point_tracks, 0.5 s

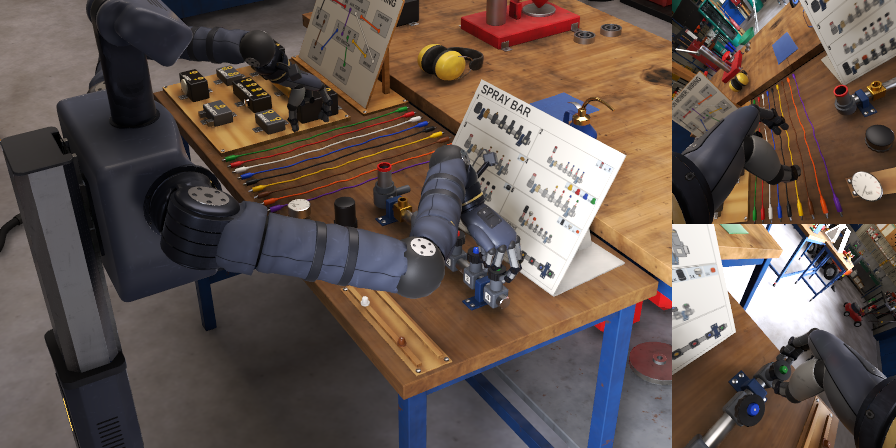R 300 85 1723, 5 83 55, 72 35 -60, 27, tips 13 25 124, 24 67 125, 6 66 125, -10 41 57, -22 41 51. L -58 -227 2033, 5 83 55, -79 37 -48, 60, tips 15 -9 124, 24 -84 125, 6 -85 126, -10 -40 66, -21 -39 60. Base. Camera 1985, -5 -83 -55
0: (499.2, 215.0, 1.657)
1: (486.1, 264.1, 1.737)
2: (506.8, 273.8, 1.709)
3: (0.013, 0.025, 0.124)
4: (0.024, 0.067, 0.125)
5: (0.006, 0.066, 0.125)
6: (-0.010, 0.041, 0.057)
7: (-0.022, 0.041, 0.051)
10: (304.9, 68.9, 1.967)
11: (293.8, 125.3, 2.014)
12: (323.4, 113.8, 2.053)
13: (0.015, -0.009, 0.124)
14: (0.024, -0.084, 0.125)
15: (0.006, -0.085, 0.126)
16: (-0.010, -0.040, 0.066)
17: (-0.021, -0.039, 0.060)
base: (0.000, 0.000, 0.000)

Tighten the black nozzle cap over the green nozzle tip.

0: (500.2, 214.4, 1.657)
1: (482.7, 269.2, 1.723)
2: (511.3, 267.6, 1.723)
3: (0.014, 0.022, 0.124)
4: (0.024, 0.069, 0.125)
5: (0.006, 0.070, 0.125)
6: (-0.009, 0.040, 0.058)
7: (-0.021, 0.040, 0.052)
10: (305.0, 68.9, 1.967)
11: (294.0, 125.2, 2.013)
12: (323.5, 113.8, 2.052)
15: (0.006, -0.085, 0.125)
17: (-0.022, -0.039, 0.059)
